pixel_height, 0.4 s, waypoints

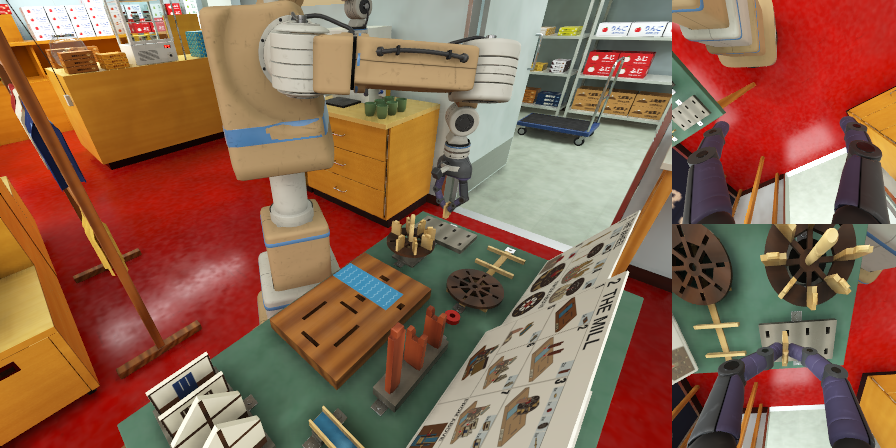R 283 459 766, 2 100 1, -62 0 78, 0, tips 0 -8 145, 0 9 145. L 69 234 1213, 0 100 0, -27 0 96, 126, tips 0 75 146, 0 -74 147. Base. Camera 597, -2 55 84, 100 4 0

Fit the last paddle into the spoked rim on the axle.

R411195173499550502499t500512494i500482491 L358087363500500500500 B500500500
